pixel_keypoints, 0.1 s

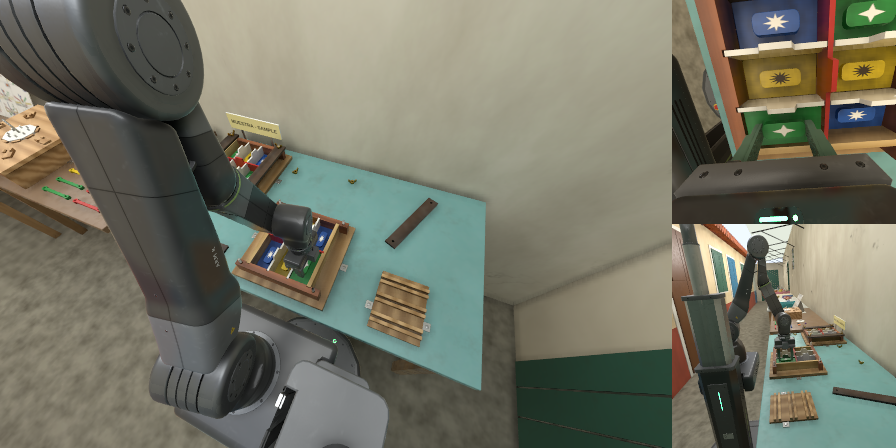R -92 122 689, 0 56 83, 36 -77 52, 59. Base. Head -68 56. Camera 710, 0 -56 -83

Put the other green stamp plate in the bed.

R465535531465576531474548522 B500500500 E500500
